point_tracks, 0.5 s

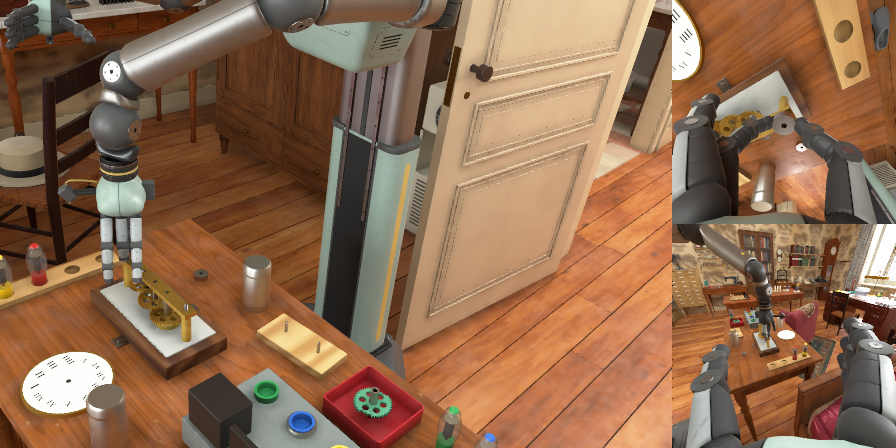R -577 -380 1332, 34 58 -74, -92 3 -39, 126, tips 0 -75 145, 23 74 147, 0 74 147, -23 74 147. L -367 41 1154, -10 84 53, -20 -54 82, 21, tips 0 20 144, 23 -78 145, 0 -18 146, -23 -86 142. Base. Camera 791, 10 -85 -52
0: (48.1, 14.3, 1.420)
1: (87.7, 37.7, 1.360)
2: (8.9, 32.0, 1.303)
3: (0.000, -0.075, 0.145)
4: (0.023, 0.074, 0.147)
5: (0.000, 0.074, 0.147)
6: (-0.023, 0.074, 0.147)
10: (120.0, 186.9, 1.090)
11: (125.6, 240.1, 1.171)
12: (124.1, 253.5, 1.137)
13: (0.000, 0.020, 0.144)
14: (0.023, -0.078, 0.145)
15: (0.000, -0.018, 0.146)
16: (-0.023, -0.086, 0.142)
base: (0.000, 0.000, 0.000)

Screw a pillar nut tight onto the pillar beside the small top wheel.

0: (48.0, 14.3, 1.421)
1: (87.6, 37.7, 1.361)
2: (8.8, 32.0, 1.303)
10: (120.1, 186.8, 1.089)
11: (129.9, 239.8, 1.171)
12: (120.2, 253.3, 1.135)
13: (0.000, 0.021, 0.144)
15: (0.000, -0.020, 0.146)
16: (-0.023, -0.086, 0.141)
